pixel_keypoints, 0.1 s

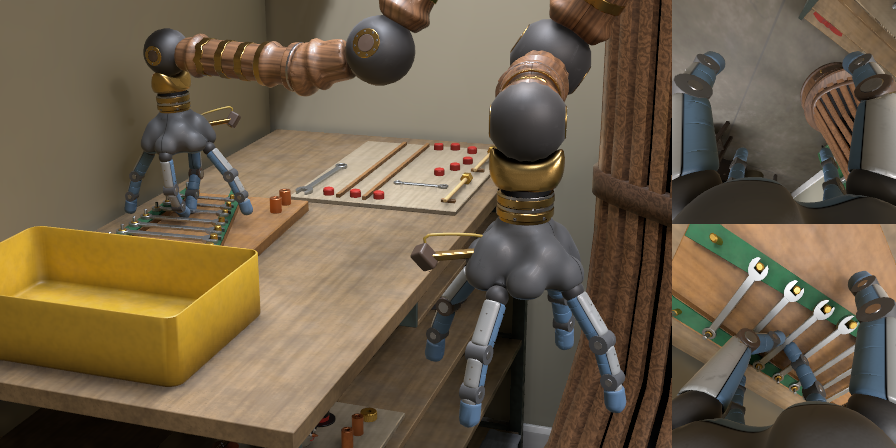R -270 -31 2031, 9 95 30, -31 31 -90, 5, tips 0 -11 179, 116 0 177, 0 13 178, -116 0 177. L 204 163 1232, 3 95 32, -80 -17 57, 195, tips 0 110 179, 110 0 179, 0 -110 179, -110 0 179. Base. Camera 653, -2 -95 -32

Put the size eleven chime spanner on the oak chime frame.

R343378500353471499349476502t500501499i501500500m500498499r500500500 L685567500 B500500500
